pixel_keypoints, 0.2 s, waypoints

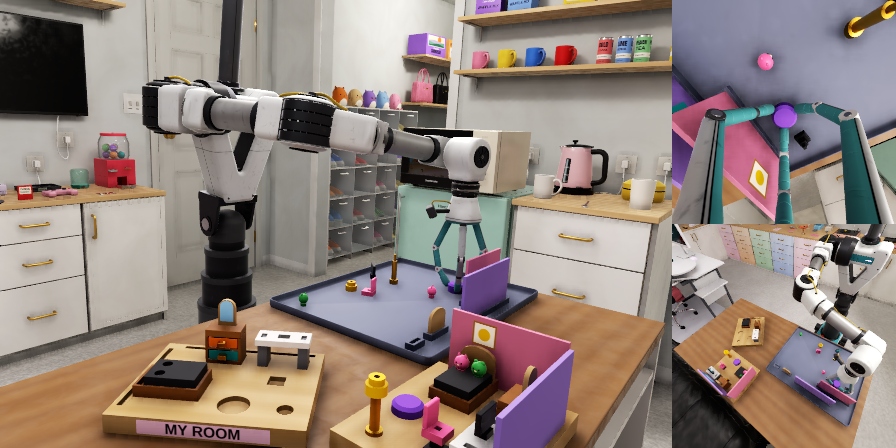R 275 136 1159, -4 98 20, 19 -19 96, 36, tips 0 -23 199, 21 12 199, -22 13 199. Base. Camera 374, 3 -98 -20

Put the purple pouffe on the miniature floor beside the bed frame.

R624510500620590506619582493t500507498i489493497m511493497 B500500500
